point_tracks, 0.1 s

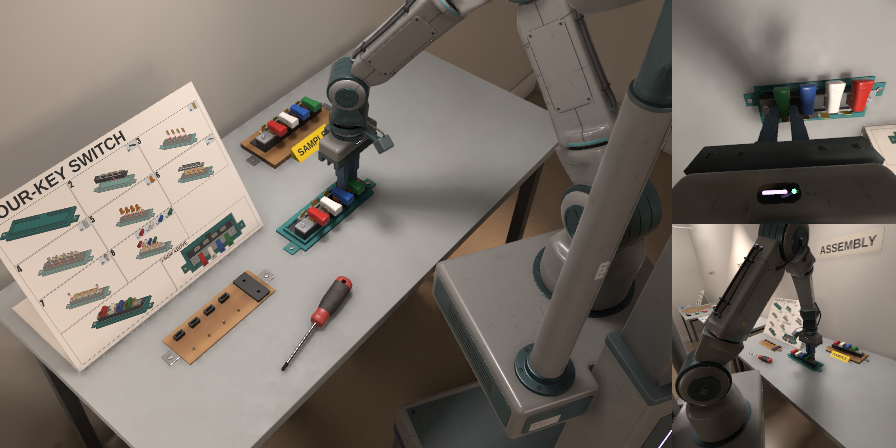R 21 -87 1442, -1 67 75, -66 56 -50, 16. Base. Camera 1076, 1 -67 -75
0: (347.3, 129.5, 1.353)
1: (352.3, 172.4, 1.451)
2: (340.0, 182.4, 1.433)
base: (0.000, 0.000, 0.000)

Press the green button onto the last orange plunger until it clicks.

0: (347.3, 129.6, 1.353)
1: (349.6, 174.7, 1.448)
2: (342.7, 180.3, 1.437)
